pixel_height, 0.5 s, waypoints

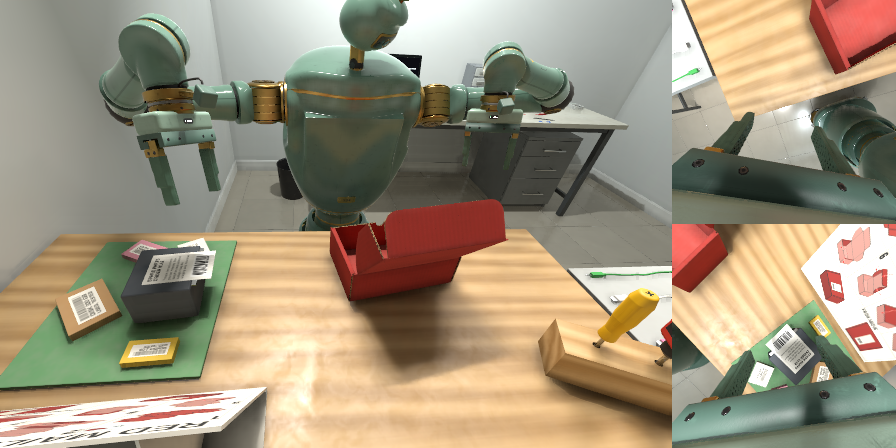R -221 265 438, 17 93 -32, -32 -25 -91, 86. L 379 296 684, 7 98 -21, -88 16 44, 80. Base. Camera 498, 3 59 81, 100 -5 0

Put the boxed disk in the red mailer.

R111223175527532506510 L484162201501500499500 B500500500
